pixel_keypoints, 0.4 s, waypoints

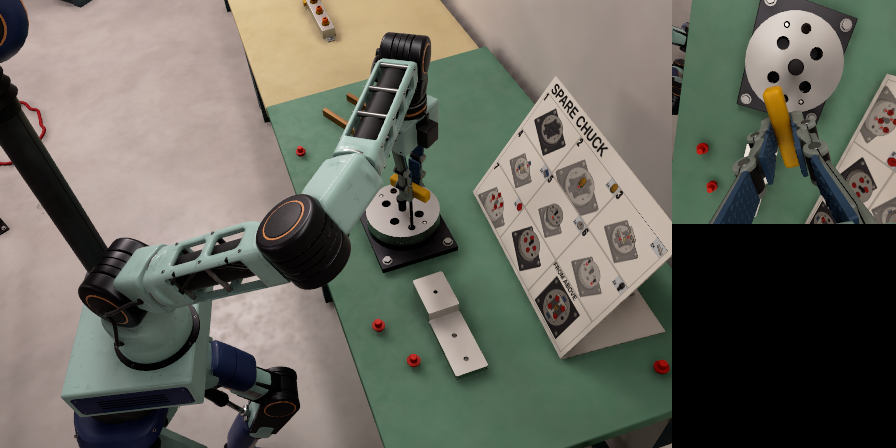R 137 -70 1162, 12 65 75, 66 -62 43, 17. Base. Camera 1015, -12 -66 -75

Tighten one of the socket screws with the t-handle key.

R569368501567443508577441493 B500500500
